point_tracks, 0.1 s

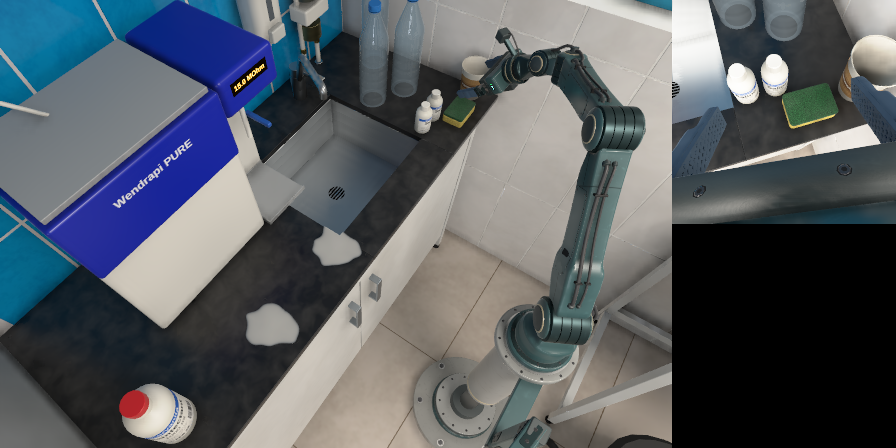R 369 -382 1141, -39 -15 91, 67 -72 17, 110. Camera 1905, -6 -52 -85
0: (510.2, 69.5, 1.031)
1: (460.1, 94.0, 1.129)
2: (490.7, 61.3, 1.152)

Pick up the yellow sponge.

0: (510.6, 75.7, 1.087)
1: (460.8, 96.7, 1.178)
2: (492.0, 72.0, 1.213)
